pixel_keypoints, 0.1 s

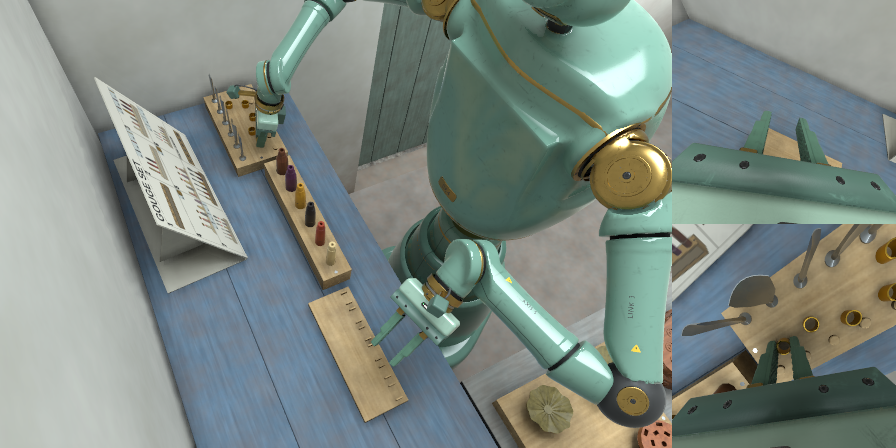R -195 -220 1294, -26 53 81, -10 -85 52, 18. L 90 218 872, -64 74 20, -65 -67 36, 36. Base. Camera 1814, 6 -52 -85

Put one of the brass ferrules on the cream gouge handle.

R432313477425369482425361475 L597612500 B500500500
